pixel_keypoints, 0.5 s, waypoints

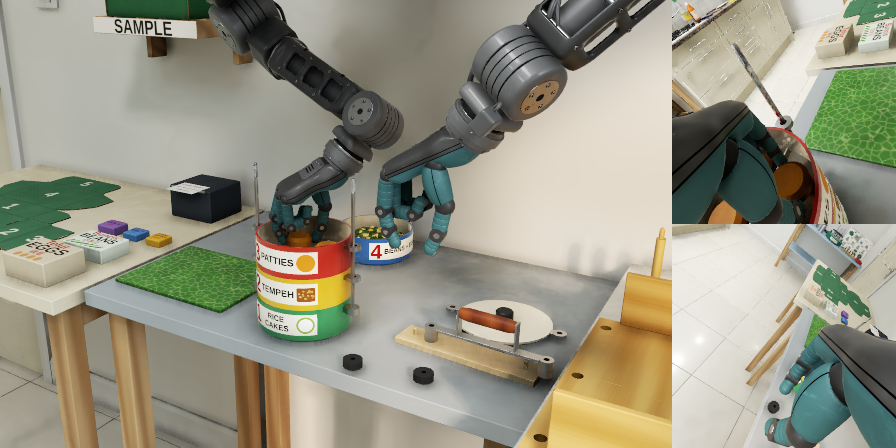R 88 19 840, 0 95 33, -85 -17 50, 16, tips 15 25 124, 15 69 126, 6 43 74, -10 41 66. L -59 18 1171, -5 89 45, 97 -6 23, 24, tips 15 -19 124, 15 -73 125, 6 -44 69, -10 -40 61. Base. Camera 1294, 0 -95 -33

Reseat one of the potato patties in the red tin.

R578370500587526501563519499t500500500i500500500m500500500r500500500 L465417501475519501451522502t500499500i501501500m500500500r500500500 B500500500
